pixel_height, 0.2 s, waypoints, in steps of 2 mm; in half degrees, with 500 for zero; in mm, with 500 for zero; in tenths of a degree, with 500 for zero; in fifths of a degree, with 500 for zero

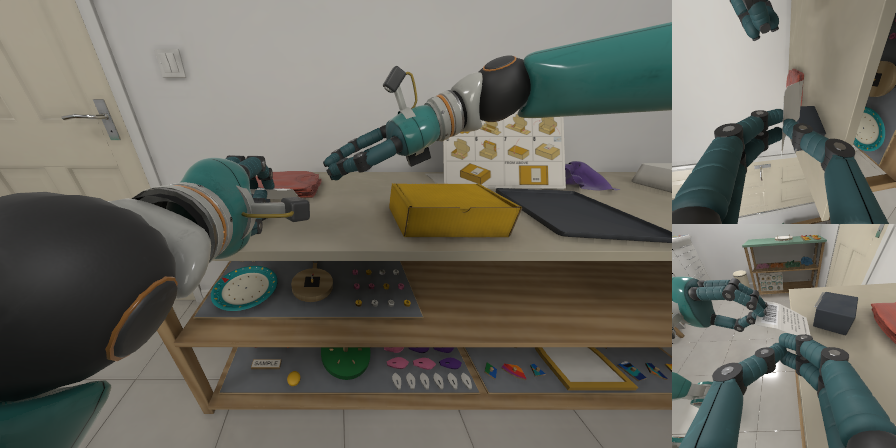R 1 84 343, -90 43 0, 0 0 100, 0, tips 0 -6 144, 12 3 146, -12 2 146. L -106 105 296, 0 18 98, -2 98 -18, 0, tips 0 6 144, 12 -7 146, -12 -6 146. Base. Head 0 28. Camera 1059, 0 47 88, 100 0 0

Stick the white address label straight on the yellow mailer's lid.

R336166488500500500501t500501500i500500500m500499500 L259190477t500489494i500510495m500510495 B511474499
